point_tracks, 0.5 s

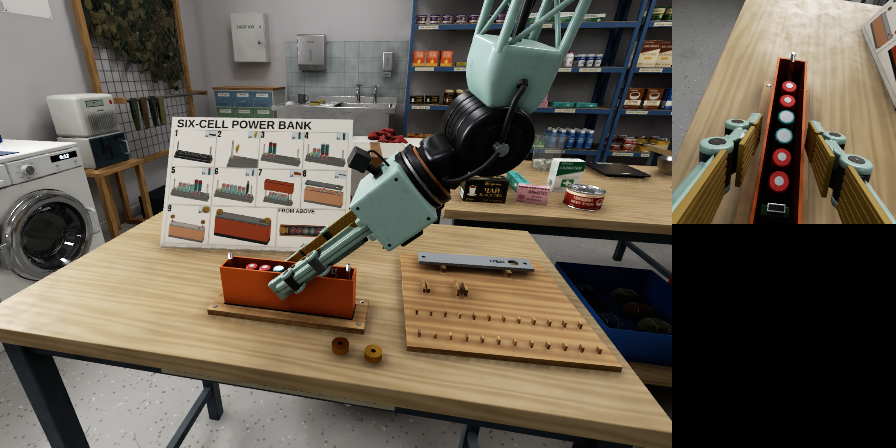R -69 77 555, -73 56 39, 18 -39 90, 51. Base. Camera 363, 1 -92 -40
0: (348.4, 230.0, 0.509)
1: (284.7, 284.0, 0.523)
2: (298.0, 260.8, 0.588)
base: (0.000, 0.000, 0.000)

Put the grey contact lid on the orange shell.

0: (411.2, 186.3, 0.484)
1: (341.7, 244.5, 0.496)
2: (349.9, 223.6, 0.565)
